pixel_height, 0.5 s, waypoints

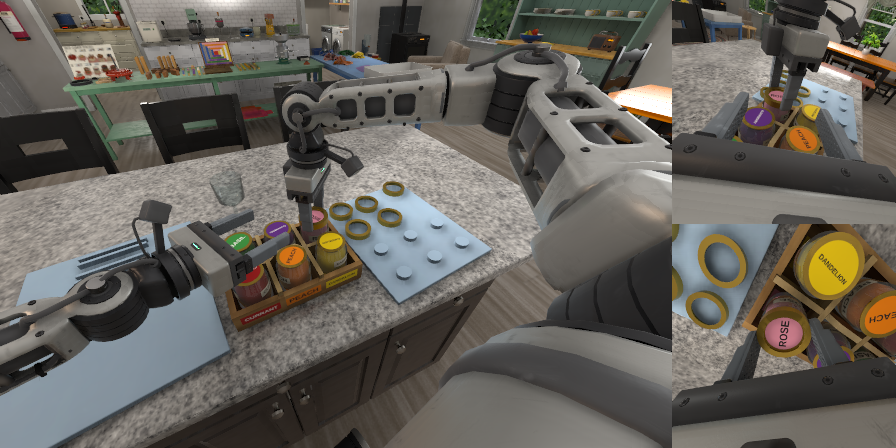R -47 333 404, 0 100 0, -26 0 -97, 59. L -120 286 312, 63 14 76, 77 0 -64, 81. Base. Head -35 42. Camera 426, 0 66 75, 100 0 0

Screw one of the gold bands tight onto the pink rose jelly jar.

R313215088500622500486 L262227139500500500500 B500500500
